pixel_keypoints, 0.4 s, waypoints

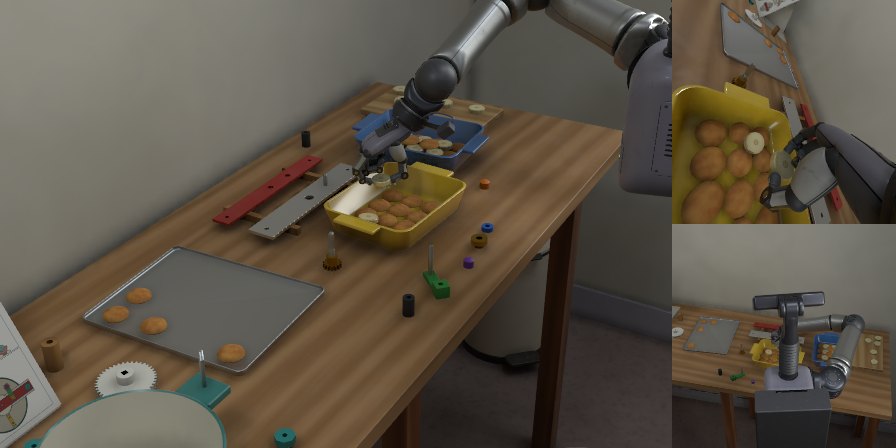R 77 -68 1647, 3 87 50, -99 11 -12, 18, tips 14 17 90, 14 59 91, 6 36 60, -8 34 53. Base. Camera 822, -3 -87 -49

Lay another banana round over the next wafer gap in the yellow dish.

R543348501552442501534444501t500501500i500498499m500500501r500500501 B500499500
